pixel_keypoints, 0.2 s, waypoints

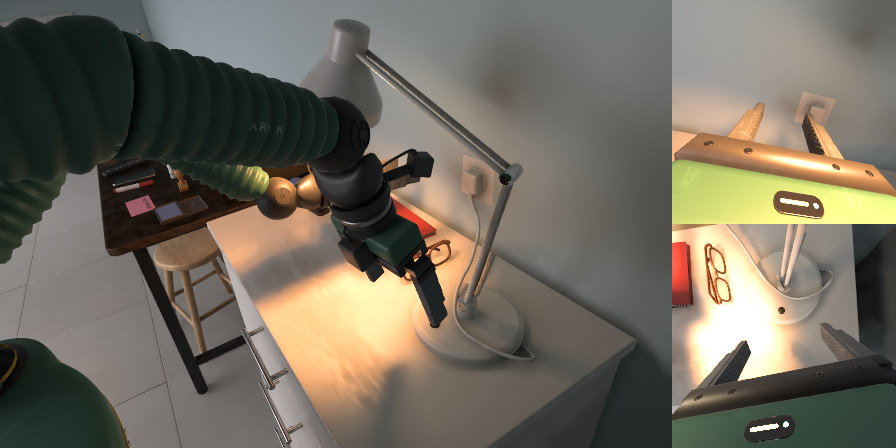R 92 91 565, 37 68 63, 58 36 -73, 110. L 130 -105 809, 88 -24 41, 47 41 -78, 61. Base. Camera 508, -12 -85 -52

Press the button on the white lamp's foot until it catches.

R537509492533566493600634492 L512437500578428500553409500 B500500500
